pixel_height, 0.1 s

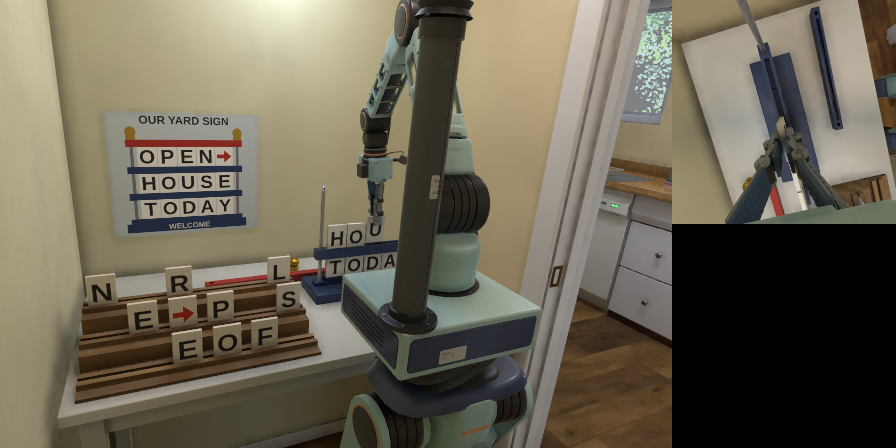R 137 353 1207, 10 99 4, 40 0 -92, 7. Base. Camera 572, 2 30 95, 100 -6 0

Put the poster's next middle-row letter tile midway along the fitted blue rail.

R375219214500500500493 B500500500
